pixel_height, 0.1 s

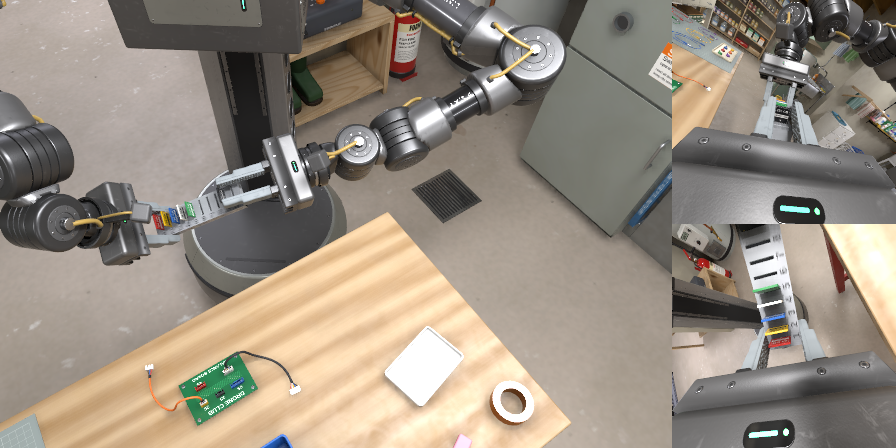R -269 680 466, 43 76 49, 33 38 -87, 39. L -163 613 482, -93 2 -36, -34 -40 85, 23. Camera 790, 0 82 57, 100 0 0

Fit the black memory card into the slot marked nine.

R165224111500501499490 L228192173500500500477
